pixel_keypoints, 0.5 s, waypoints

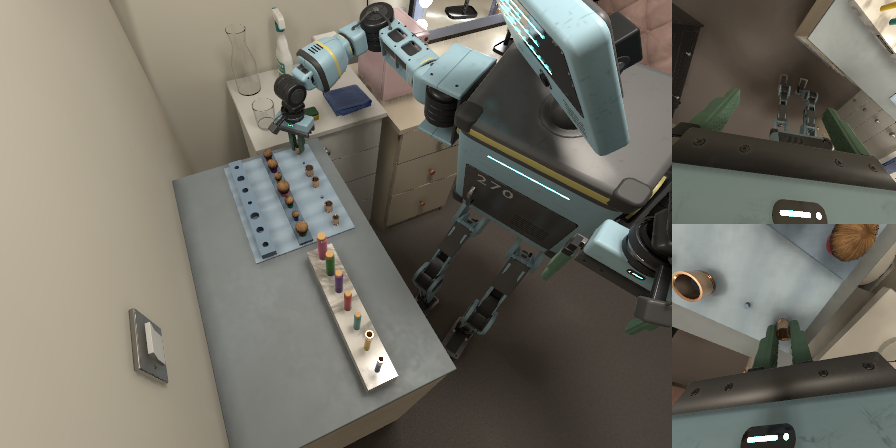R -124 -251 1142, 2 58 82, -92 -32 24, 17. L 366 106 503, 1 58 82, -73 -56 40, 110. Base. Camera 818, -1 -58 -82

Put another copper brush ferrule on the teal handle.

R457332468464380472458378469 B500500500
